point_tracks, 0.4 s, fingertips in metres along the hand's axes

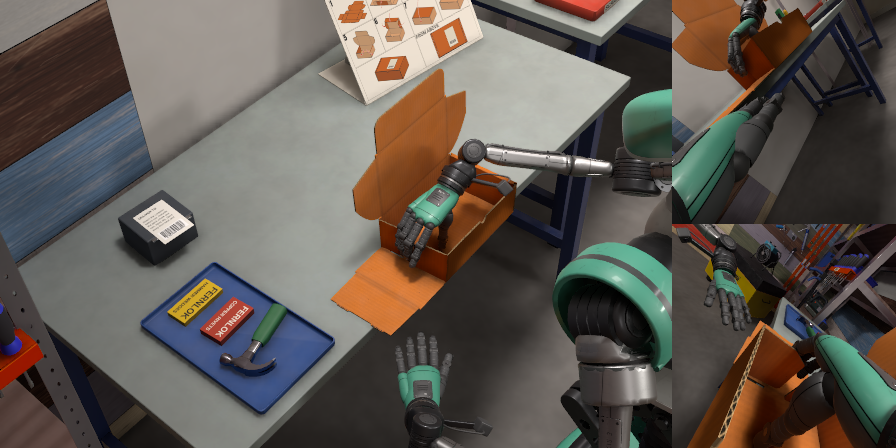R 181 58 1804, -19 86 48, -64 26 -72, 89, tips 16 -15 122, 22 97 127, 4 82 126, -13 82 124, -30 83 110. L 177 322 1708, 7 32 94, 0 95 -32, 29, tips 55 -104 74, 27 -143 97, 4 -153 102, -17 -142 101, -40 -123 85. Base. Camera 2140, -6 -71 -70
0: (438.5, 200.1, 1.746)
1: (439.0, 243.9, 1.843)
2: (408.3, 259.2, 1.764)
3 thumb: (0.016, -0.015, 0.122)
4 index: (0.022, 0.097, 0.127)
5 middle: (0.004, 0.082, 0.126)
6 ring: (-0.013, 0.082, 0.124)
7 little: (-0.030, 0.083, 0.110)
10: (428.9, 380.6, 1.595)
11: (427.4, 403.2, 1.700)
12: (426.4, 377.5, 1.716)
13 thumb: (0.055, -0.104, 0.074)
14 index: (0.027, -0.143, 0.097)
15 middle: (0.004, -0.153, 0.102)
16 ring: (-0.017, -0.142, 0.101)
17 little: (-0.040, -0.123, 0.085)
base: (0.000, 0.000, 0.000)

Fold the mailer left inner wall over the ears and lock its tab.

0: (439.0, 202.4, 1.752)
1: (438.8, 246.8, 1.847)
2: (409.3, 261.0, 1.770)
3 thumb: (0.017, -0.018, 0.121)
5 middle: (0.004, 0.067, 0.126)
6 ring: (-0.012, 0.069, 0.122)
7 little: (-0.026, 0.065, 0.109)
10: (428.6, 380.5, 1.596)
11: (427.1, 403.0, 1.701)
12: (426.2, 377.5, 1.717)
13 thumb: (0.056, -0.104, 0.074)
14 index: (0.027, -0.143, 0.098)
15 middle: (0.004, -0.153, 0.103)
16 ring: (-0.018, -0.145, 0.098)
17 little: (-0.040, -0.122, 0.086)
